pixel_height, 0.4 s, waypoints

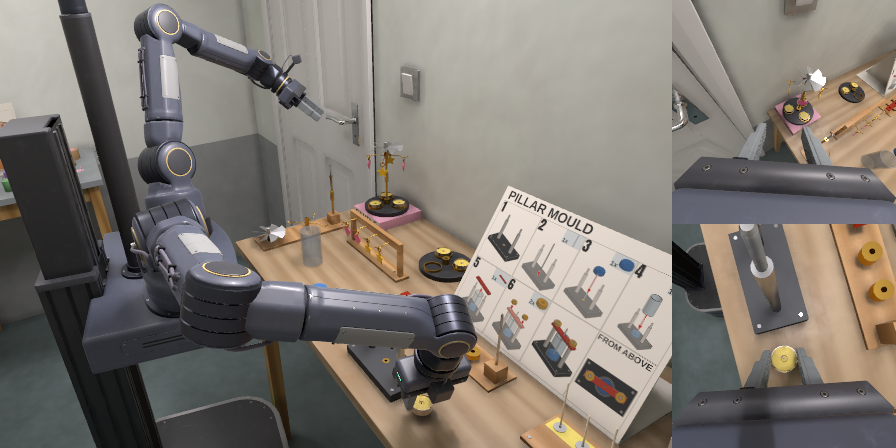R 108 666 648, -10 94 33, 96 0 30, 36. L -77 391 1521, 74 66 -10, -14 0 -99, 50. Camera 699, -3 45 89, 100 6 0

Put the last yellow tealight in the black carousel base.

R445339116500535499497 L317113308500500500500
